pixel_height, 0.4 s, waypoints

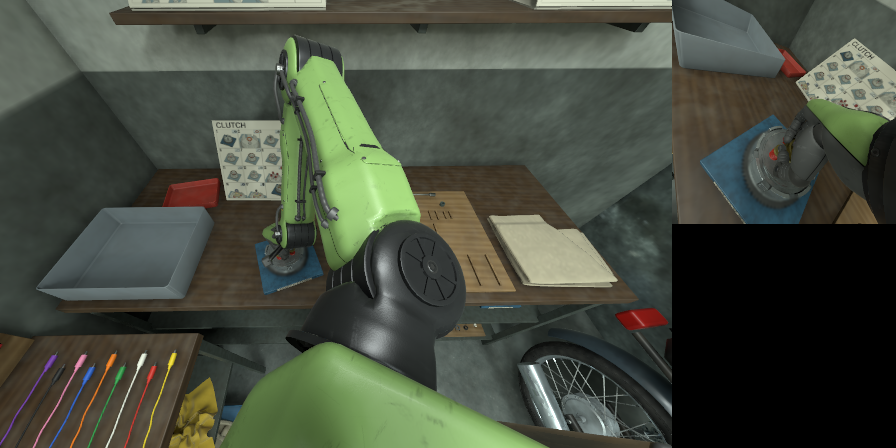R -172 584 348, -4 100 -1, -66 -2 75, 5, tips 17 32 106, 18 61 108, 7 43 74, -10 40 66. Base. Head -66 52. Camera 679, 0 79 61, 100 0 0

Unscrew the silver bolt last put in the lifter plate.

R278251096501501500495t500504500i500496500m500500500r500500501 B500500500
